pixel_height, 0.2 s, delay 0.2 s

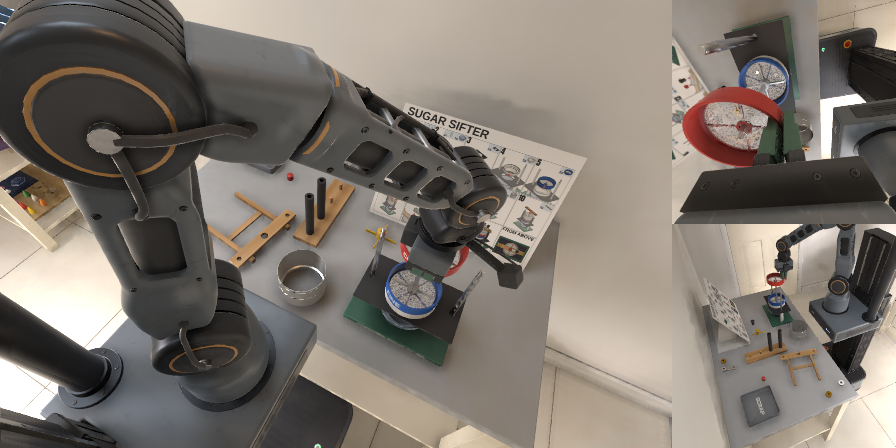R 163 465 287, 2 100 4, -47 5 -88, 5. Base. Camera 741, 4 78 62, 100 -5 0

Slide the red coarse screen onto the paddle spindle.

R414286213500500500496 B500500500
